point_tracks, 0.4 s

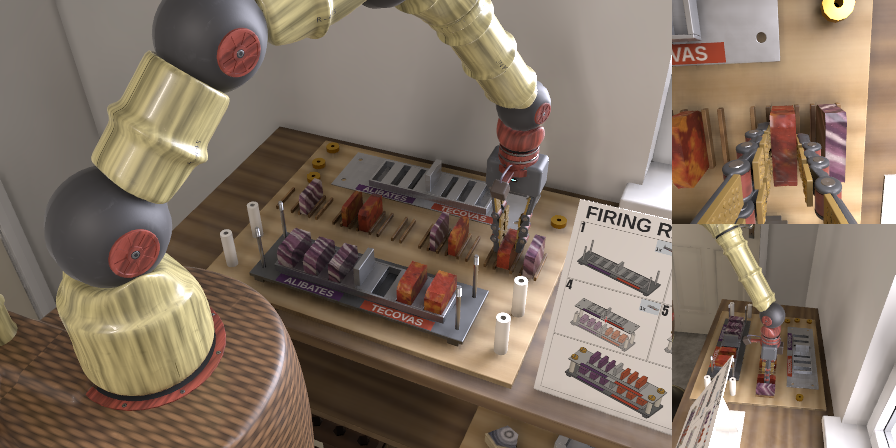R 312 27 1345, 8 77 64, 88 25 -41, 21. Base. Camera 956, -8 -77 -63
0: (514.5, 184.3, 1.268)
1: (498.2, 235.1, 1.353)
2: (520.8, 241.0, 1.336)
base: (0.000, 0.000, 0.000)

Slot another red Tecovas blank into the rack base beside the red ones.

0: (514.2, 178.2, 1.260)
1: (503.5, 231.2, 1.341)
2: (514.7, 234.1, 1.333)
